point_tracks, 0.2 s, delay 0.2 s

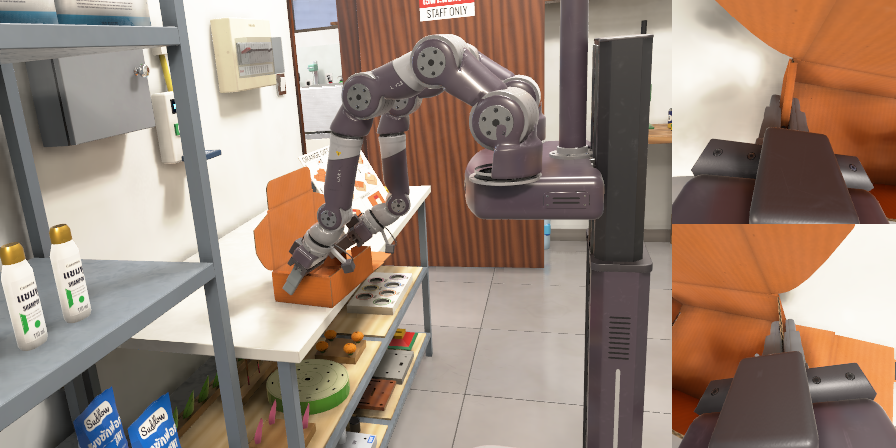R -9 76 1661, -78 59 21, 7 -25 97, 7. L -103 147 1443, -45 76 47, 45 -26 85, 13. Base. Camera 1339, -9 -96 -27
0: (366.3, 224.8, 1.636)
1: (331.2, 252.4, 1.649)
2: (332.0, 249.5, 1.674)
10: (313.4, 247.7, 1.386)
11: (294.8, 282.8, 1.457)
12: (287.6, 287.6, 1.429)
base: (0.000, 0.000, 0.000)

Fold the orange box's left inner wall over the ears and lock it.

0: (366.5, 228.1, 1.635)
1: (330.5, 255.4, 1.641)
2: (331.3, 251.0, 1.678)
10: (313.8, 250.7, 1.388)
11: (295.5, 285.8, 1.458)
12: (288.9, 290.3, 1.433)
